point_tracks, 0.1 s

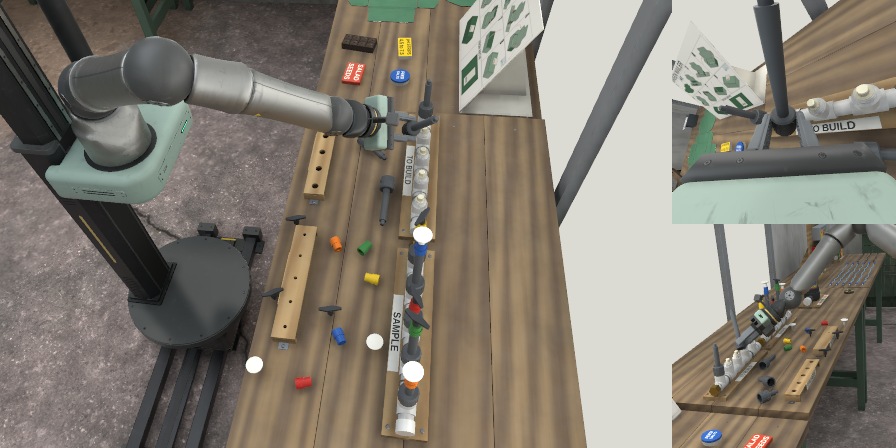R 166 -215 1164, 76 -1 64, -1 100 2, 33. Camera 959, -5 -58 -81
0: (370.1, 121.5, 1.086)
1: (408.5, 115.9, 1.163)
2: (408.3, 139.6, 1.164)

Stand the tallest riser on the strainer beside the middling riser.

0: (373.3, 119.6, 1.091)
1: (411.0, 119.5, 1.168)
2: (412.3, 128.6, 1.166)
